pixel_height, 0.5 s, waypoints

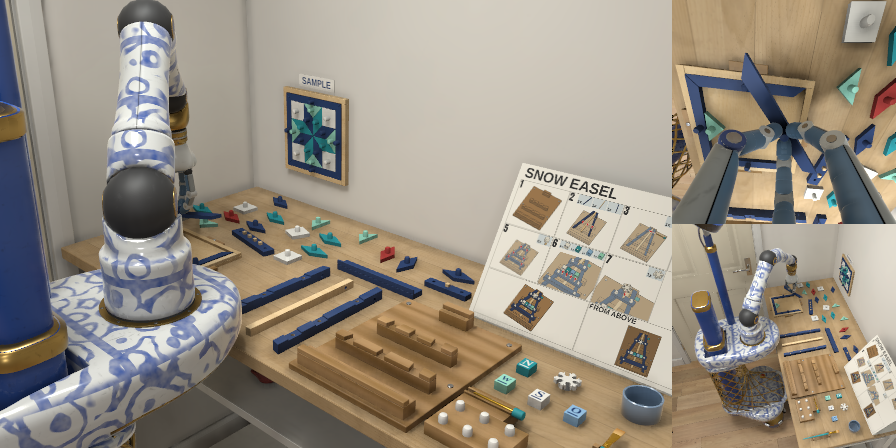R -352 604 1606, 0 100 1, 92 0 39, 8, tips 0 -11 146, 10 6 146, -11 7 146. Base. Camera 696, 0 37 93, 100 0 0

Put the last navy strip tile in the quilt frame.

R201221060499564499492t500506497i492496495m508496496 B500500500
